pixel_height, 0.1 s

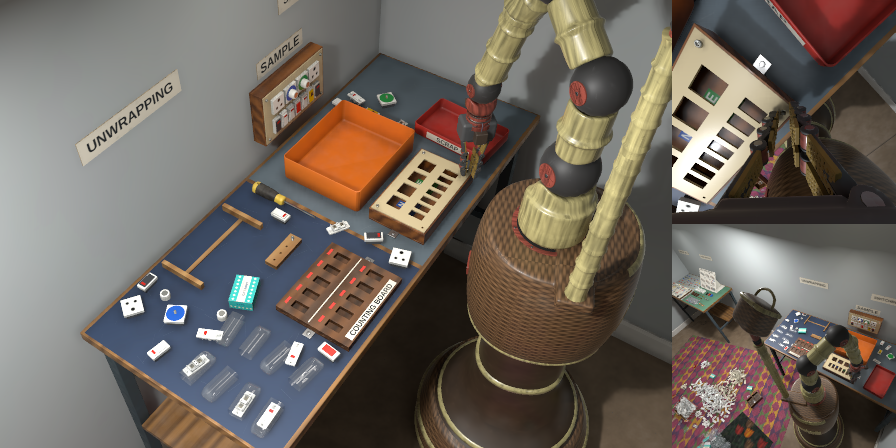R 361 1409 1451, 0 100 0, 99 0 16, 16. Base. Camera 1474, 0 75 66, 100 0 0

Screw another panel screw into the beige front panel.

R467167065500501500484 B500500500
